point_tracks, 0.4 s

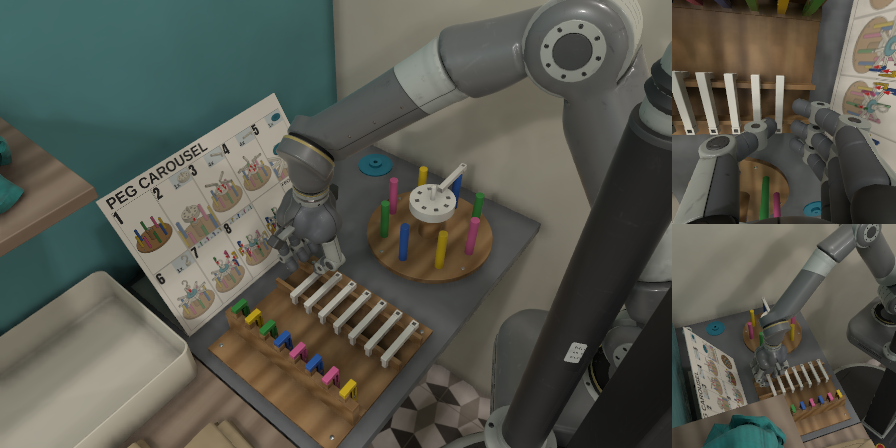R -47 67 1015, -3 65 76, -76 -51 40, 18, tips 0 -22 176, 30 19 178, 0 19 178, -30 19 178. Base. Camera 847, -4 -70 -71
0: (310.0, 216.2, 0.924)
1: (317.5, 263.3, 1.007)
2: (302.8, 252.7, 1.022)
3: (0.000, -0.022, 0.176)
4: (0.030, 0.019, 0.178)
5: (0.000, 0.019, 0.178)
6: (-0.030, 0.019, 0.178)
base: (0.000, 0.000, 0.000)

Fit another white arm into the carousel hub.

0: (310.9, 218.3, 0.927)
1: (318.1, 265.1, 1.010)
2: (303.4, 254.4, 1.026)
base: (0.000, 0.000, 0.001)
